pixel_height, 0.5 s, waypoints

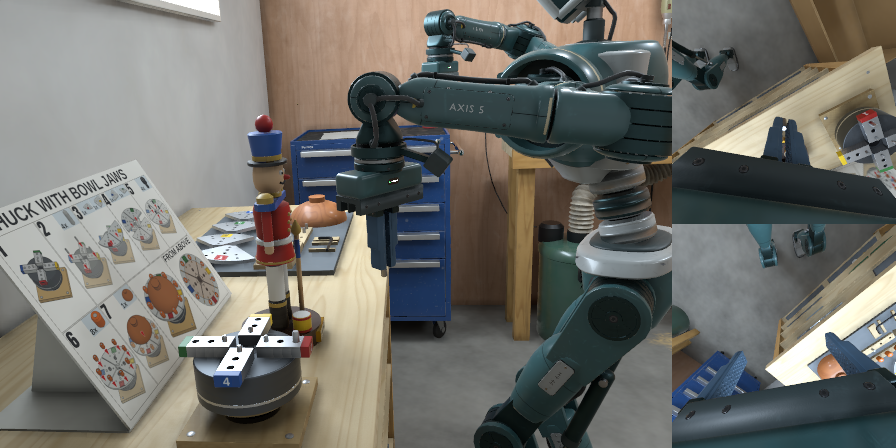R 255 119 1455, 0 100 0, -59 0 -81, 110. L 49 245 719, 1 100 1, -77 1 -63, 6. Base. Camera 403, -1 26 97, 100 6 0

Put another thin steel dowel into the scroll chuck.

R440111283500500500500 L292272155499501501494 B500500500
